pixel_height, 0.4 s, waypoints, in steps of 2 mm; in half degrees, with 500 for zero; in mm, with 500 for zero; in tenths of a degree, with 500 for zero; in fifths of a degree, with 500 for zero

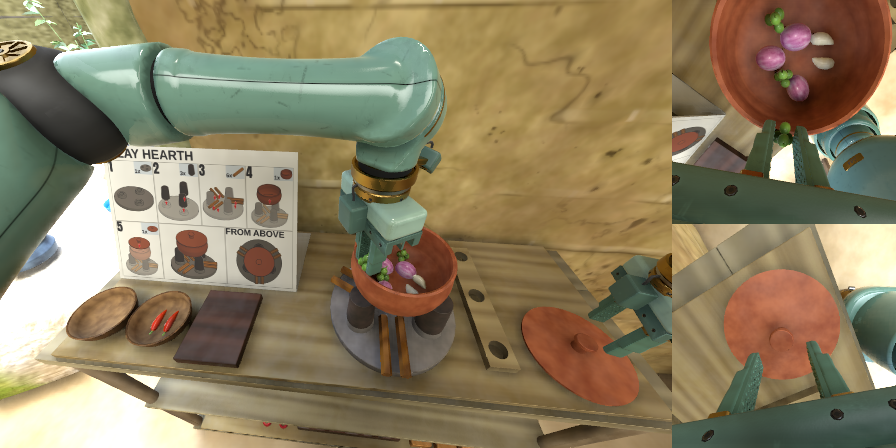R 436 378 171, 0 100 1, -34 1 -94, 48. L 48 266 226, -2 100 -1, 42 0 -91, 20. Base. Head 5 41. Camera 1282, 0 66 75, 100 0 0

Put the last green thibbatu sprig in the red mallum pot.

R608330452500500500500 L404279482500500497495 B500500500
